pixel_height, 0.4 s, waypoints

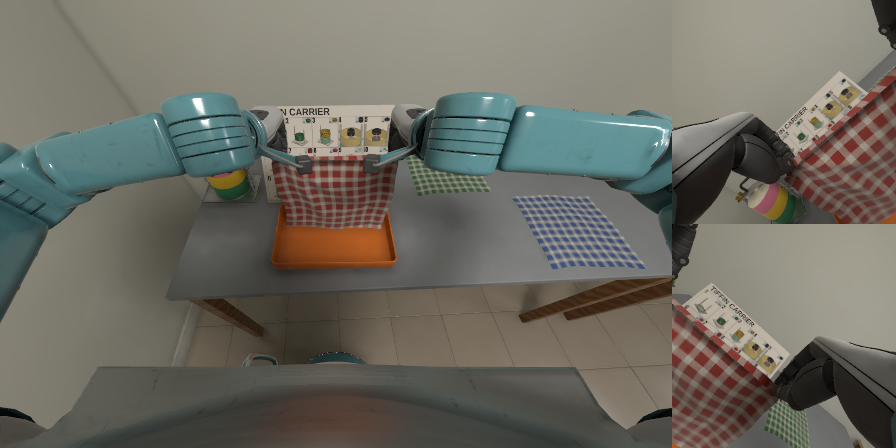R 111 279 360, 0 94 34, 0 -34 94, 0, tips 13 43 122, 17 54 124, 4 53 123. L -108 282 361, 0 94 33, 0 34 -94, 0, tips 15 -46 122, 20 -54 125, 5 -51 123. Base. Head 0 55. Camera 611, 0 82 57, 100 0 0

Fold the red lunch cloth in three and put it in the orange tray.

R391159317500500500500t506523488i502484492m501494497 L281161314t504477488i500521490m500505498 E500500
